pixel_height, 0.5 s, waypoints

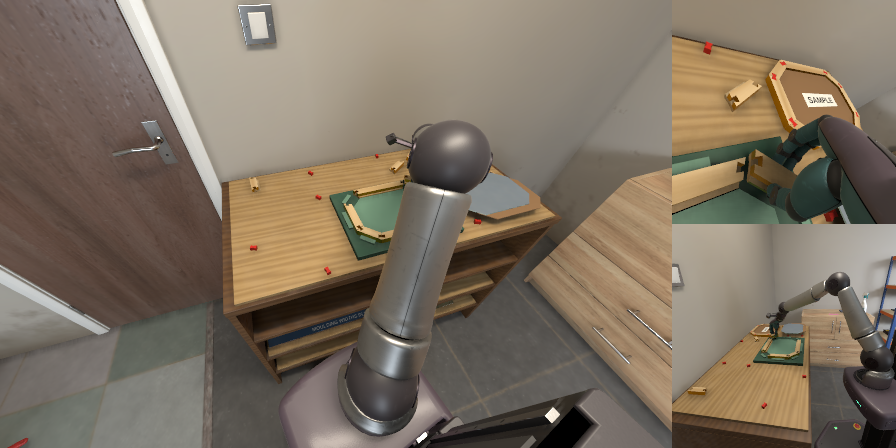R 274 529 709, 0 100 1, 46 -1 89, 19, tips 15 29 124, 24 63 125, 7 63 125, -10 43 56, -22 42 50. Base. Camera 603, 0 73 68, 100 0 0

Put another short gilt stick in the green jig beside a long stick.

R413182060501501500485t502520493i498489497m499491496r500499501l500500500 B500500500
